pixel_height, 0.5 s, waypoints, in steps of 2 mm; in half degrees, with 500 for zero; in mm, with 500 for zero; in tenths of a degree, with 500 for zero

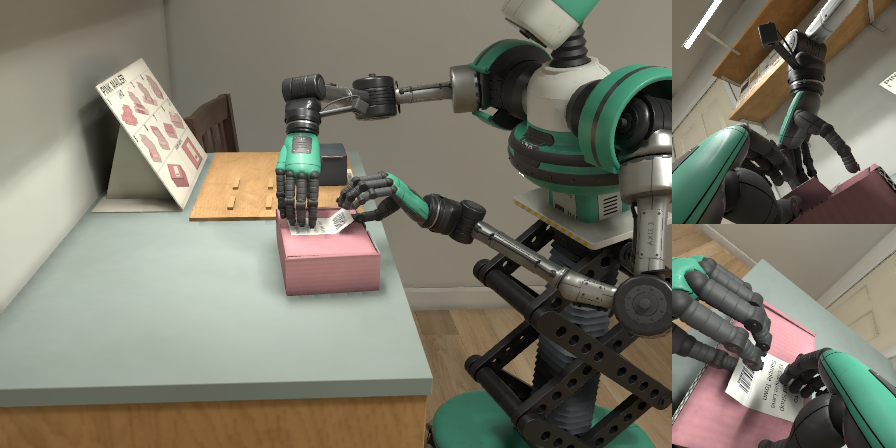R -44 416 1123, 0 100 5, -3 5 -100, 62, tips 15 9 125, 22 87 125, 4 84 125, -13 86 122, -28 87 109. L 22 402 1105, -93 32 -18, 32 95 6, 18, tips 15 -28 125, 21 -61 125, 4 -62 125, -12 -62 121, -28 -63 109. Base. Camera 1347, 0 36 93, 100 -1 0

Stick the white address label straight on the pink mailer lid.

R309215461504500499502t500500500i499500501m500504503r500500500l501500500 L347206473500500500494t500495499i500500500m500501500r500500500l500500500 B500500500
